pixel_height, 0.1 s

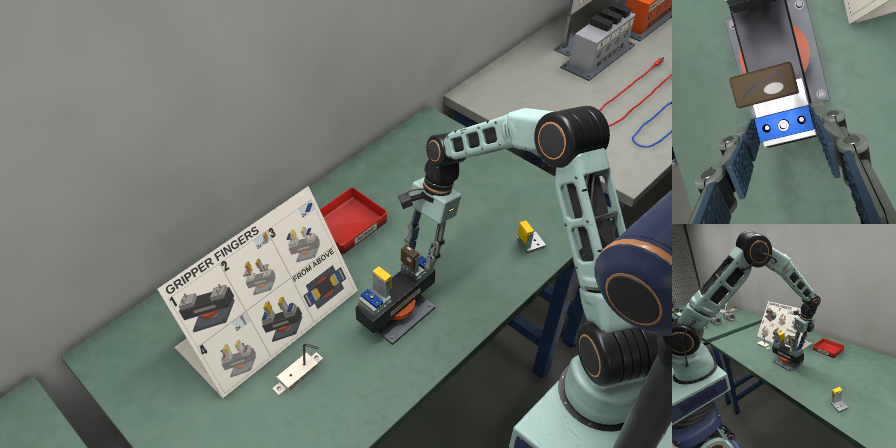R 119 1276 1084, -19 96 -19, -69 1 73, 49. Base. Camera 1426, -4 73 68, 100 6 0

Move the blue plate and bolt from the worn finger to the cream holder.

R420250156500500500491
